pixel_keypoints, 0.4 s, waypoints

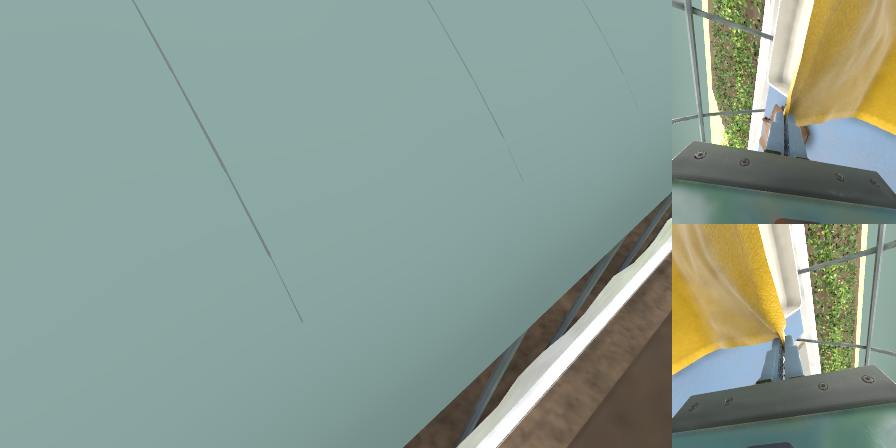R -488 161 1070, 51 86 -10, 38 -33 -87, 4. L -283 54 1197, 52 85 -10, -37 34 87, 3. Base. Camera 1065, 2 -75 -66

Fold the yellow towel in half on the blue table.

R291545501313606498313604505 L384485500404540498405537504 B500500500
